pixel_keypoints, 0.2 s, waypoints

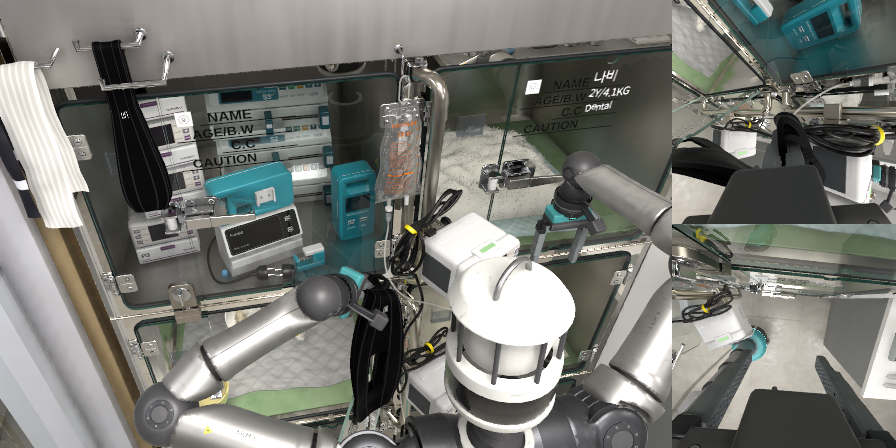R 465 75 1172, 1 78 63, 98 -13 13, 80. L 66 119 1044, 41 3 91, 37 -92 -14, 3. Camera 2267, -1 -78 -63

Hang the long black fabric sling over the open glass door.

R728486500 L492616535520602532516614531
